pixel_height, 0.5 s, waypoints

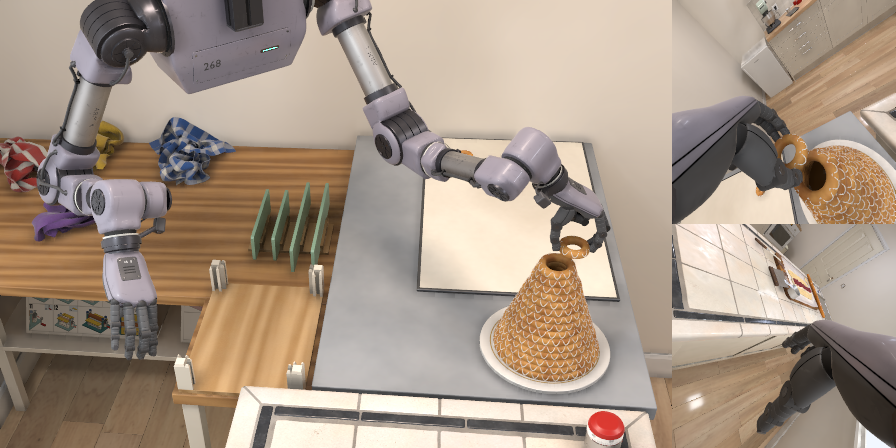R -373 1000 1080, -25 96 -16, 53 0 -85, 96, tips 15 -12 123, 26 105 124, 5 106 125, -16 106 122, -40 102 103. L 422 994 1285, 0 100 0, -100 0 -2, 50, tips 15 -12 124, 23 -77 125, 5 -77 125, -12 -42 56, -28 -39 51. Base. Camera 1253, -2 59 81, 100 3 0

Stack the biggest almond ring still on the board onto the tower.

R134329252500500500500t500500500i500500500m500500500r500500500 L576242260500500500485t501488499i499505499m500506498r500501500l500500500 B491464500
